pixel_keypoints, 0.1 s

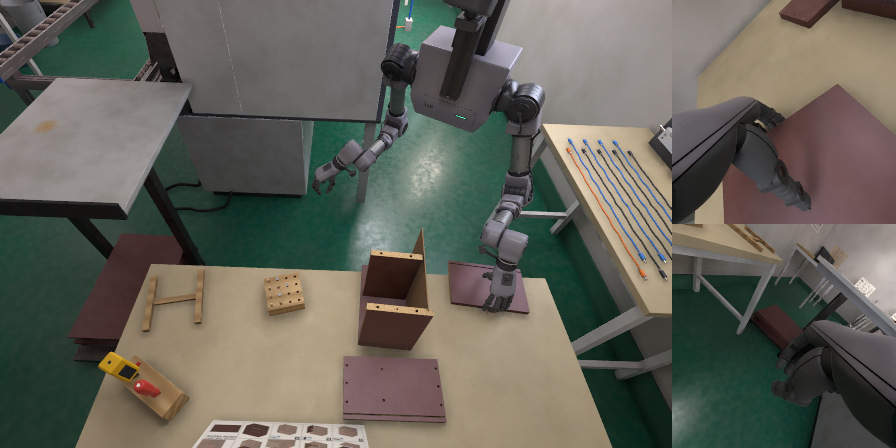R -53 -142 1469, -9 64 76, -97 13 -22, 17, tips 15 31 124, 22 63 125, 5 63 125, -11 40 66, -27 37 59. L 527 238 1184, -1 44 90, 11 -89 44, 96, tips 15 12 123, 26 -107 124, 5 -107 125, -16 -107 121, -40 -102 103. Base. Camera 1855, 3 -61 -79

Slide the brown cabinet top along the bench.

R489418500492449501482451499t500500500i500500500m500501500r500500500l500500500 L665582496648573496651621497t500500501i500502501m500502501r500501500l500500500 B500500500
